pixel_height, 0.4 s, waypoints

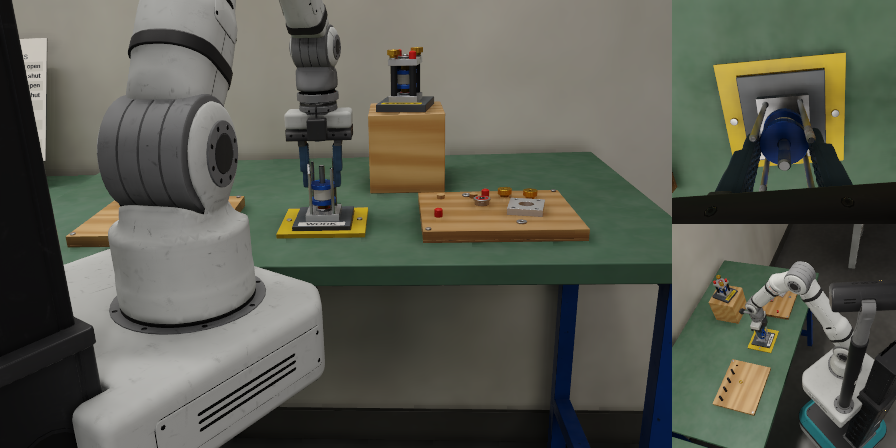R -38 300 1111, 0 100 0, 100 0 -8, 42. Base. Camera 383, -1 33 95, 100 4 0

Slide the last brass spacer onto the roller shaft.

R321178083500500500510 B500500500
